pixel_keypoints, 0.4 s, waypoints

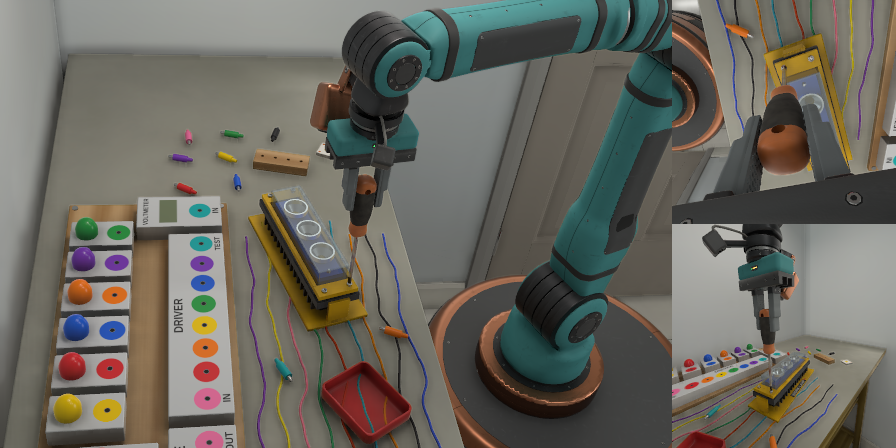R 37 -36 1185, -10 75 65, -95 12 -29, 30. Camera 971, 10 -75 -65

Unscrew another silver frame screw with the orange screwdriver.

R535355501531452507517474495
